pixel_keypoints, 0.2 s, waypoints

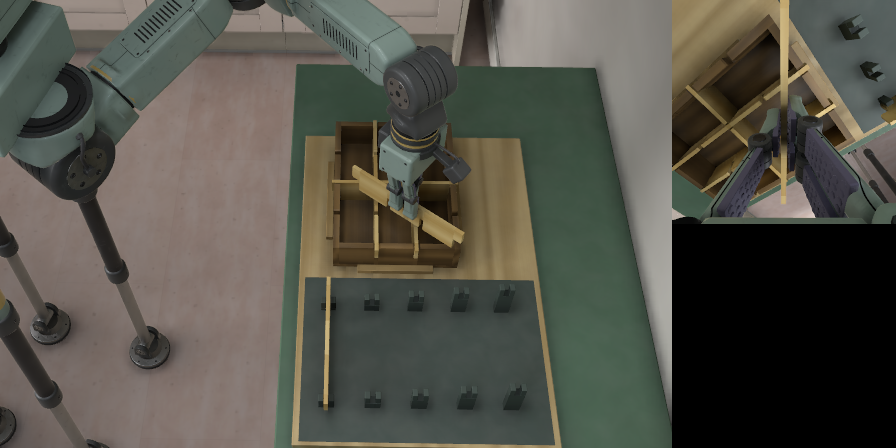R 103 -34 1270, 0 57 82, -62 64 -45, 4. Camera 1147, 0 -57 -82

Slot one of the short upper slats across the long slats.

R572353518569427516563441517
